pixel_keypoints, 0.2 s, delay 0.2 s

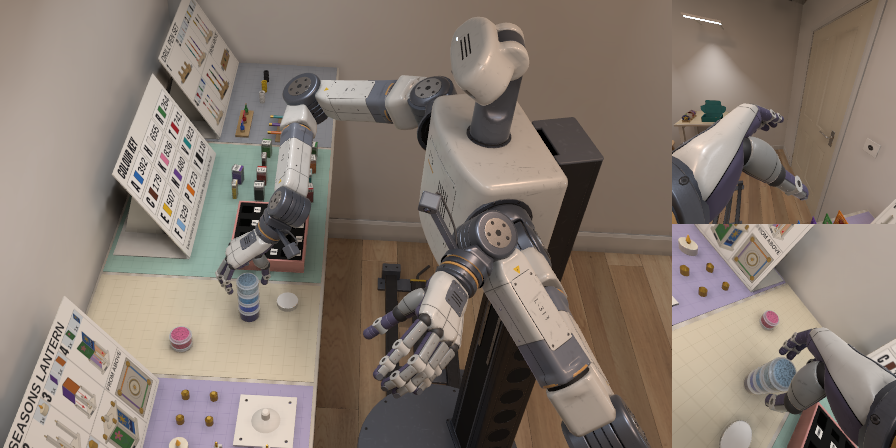R -200 132 1718, -3 72 69, -96 17 -21, 63, tips 15 7 124, 24 85 126, 7 85 126, -10 41 59, -22 40 53. L 54 164 982, -78 62 12, -10 -31 95, 96, tips 15 12 123, 21 -106 124, 4 -106 125, -13 -107 122, -28 -104 102. Base. Camera 2192, 3 -73 -69

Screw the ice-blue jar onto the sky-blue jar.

R408530500420570509401602491t500501500m500501500r500500505l500499505 L615604501534659501548721501 B500500500
